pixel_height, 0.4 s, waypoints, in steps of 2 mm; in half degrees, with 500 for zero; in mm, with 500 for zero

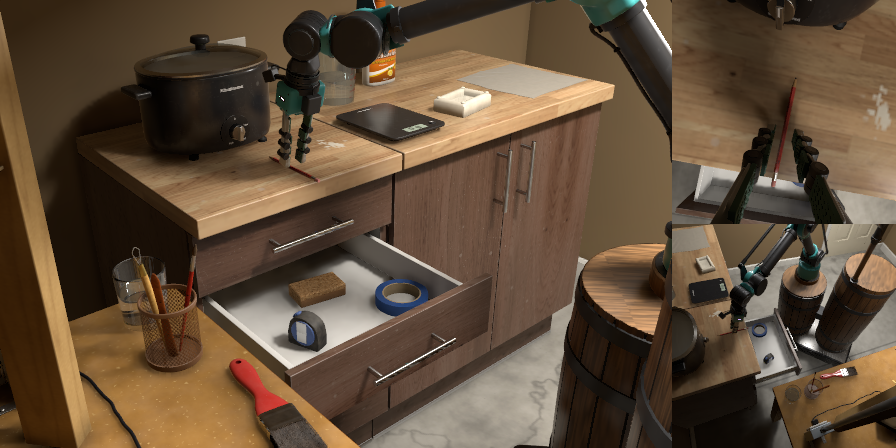R -95 525 1370, -15 97 18, 78 0 62, 26. Camera 1441, -1 45 89, 100 2 0

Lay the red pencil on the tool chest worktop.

R292156455
